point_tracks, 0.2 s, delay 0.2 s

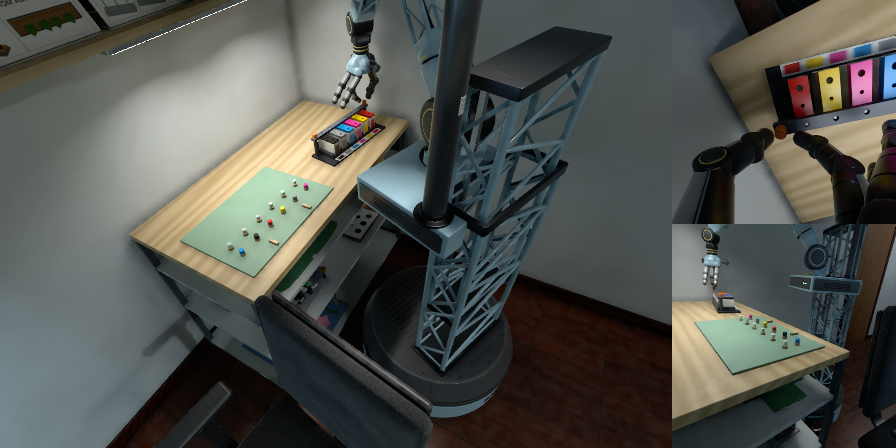R 115 -536 1455, 10 70 71, -83 45 -32, 25, tips 0 -26 176, 30 123 158, 0 23 178, -30 123 158. Base. Camera 1606, -9 -71 -70
0: (360.9, 65.8, 1.369)
1: (366.7, 93.2, 1.462)
2: (358.0, 96.8, 1.447)
3: (0.000, -0.026, 0.176)
4: (0.030, 0.123, 0.158)
5: (0.000, 0.023, 0.178)
6: (-0.030, 0.123, 0.158)
base: (0.000, 0.000, 0.000)

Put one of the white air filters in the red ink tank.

0: (349.4, 72.6, 1.318)
1: (355.4, 100.8, 1.410)
2: (346.8, 104.5, 1.394)
3: (0.000, -0.025, 0.176)
4: (0.030, 0.124, 0.158)
5: (0.000, 0.022, 0.178)
6: (-0.030, 0.125, 0.157)
